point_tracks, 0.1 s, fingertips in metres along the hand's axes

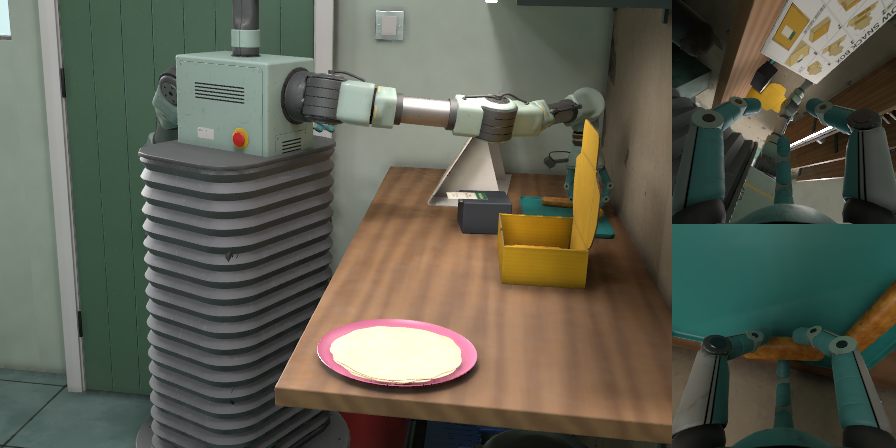R 607 -47 2080, 9 96 26, 41 -27 87, 35, tips 0 -25 146, 19 9 146, -27 15 147. L -37 -239 2319, 86 28 -42, 51 -55 66, 58, tips 0 37 146, 32 -19 146, -32 -19 147. Base. Camera 558, 2 -96 -28
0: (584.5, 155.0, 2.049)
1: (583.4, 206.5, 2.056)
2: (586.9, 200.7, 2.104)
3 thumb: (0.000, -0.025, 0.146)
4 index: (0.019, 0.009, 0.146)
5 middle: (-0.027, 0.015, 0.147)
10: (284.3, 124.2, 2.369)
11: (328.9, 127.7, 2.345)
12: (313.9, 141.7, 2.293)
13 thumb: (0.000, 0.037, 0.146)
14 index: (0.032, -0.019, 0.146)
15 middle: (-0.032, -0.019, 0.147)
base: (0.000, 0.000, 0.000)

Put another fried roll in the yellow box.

0: (584.9, 133.0, 2.027)
1: (584.4, 184.4, 2.041)
2: (586.5, 180.5, 2.077)
3 thumb: (0.000, -0.024, 0.146)
4 index: (0.016, 0.009, 0.145)
5 middle: (-0.023, 0.013, 0.146)
10: (284.2, 124.2, 2.369)
11: (328.8, 127.7, 2.345)
12: (313.8, 141.7, 2.293)
14 index: (0.033, -0.019, 0.147)
